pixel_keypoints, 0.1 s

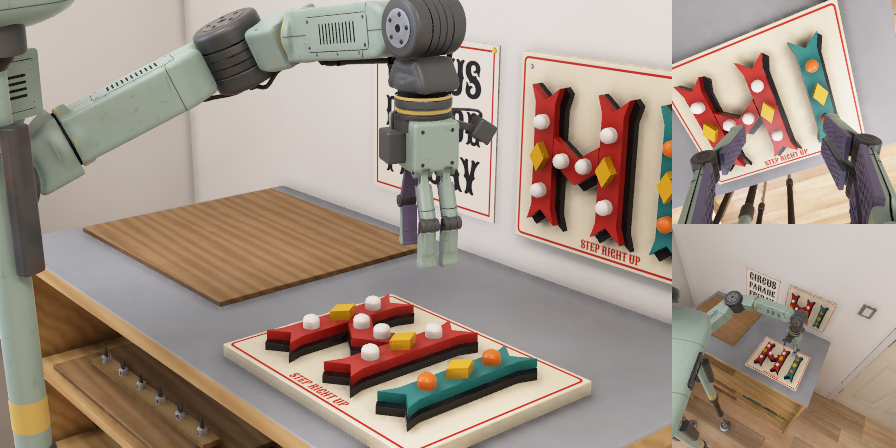R 99 22 1191, 2 95 30, 30 28 -91, 76. Base. Camera 556, -1 -95 -30

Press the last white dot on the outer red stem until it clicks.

R559349504543482508576523498 B500500500
